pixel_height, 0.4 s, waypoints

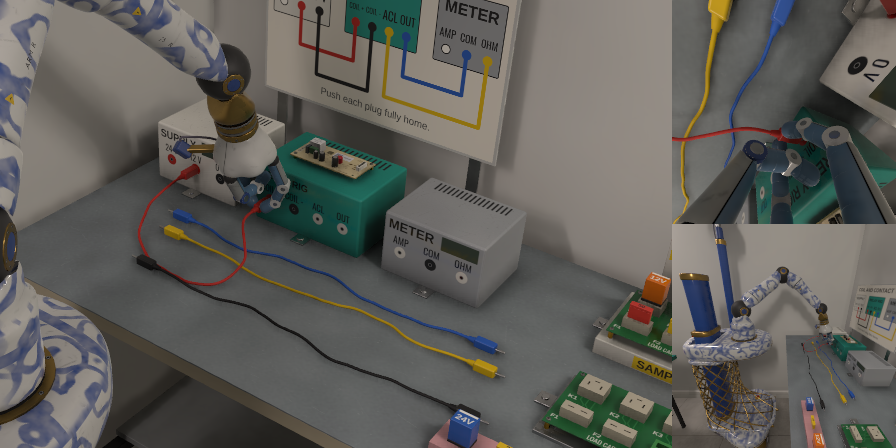R -70 815 1365, 19 95 25, 56 -31 77, 17, tips 0 27 105, 11 0 141, -12 1 142. Base. Camera 863, 3 53 85, 100 -6 0

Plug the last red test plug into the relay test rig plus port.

R257203048500500500517t500500500i514510501m487509500
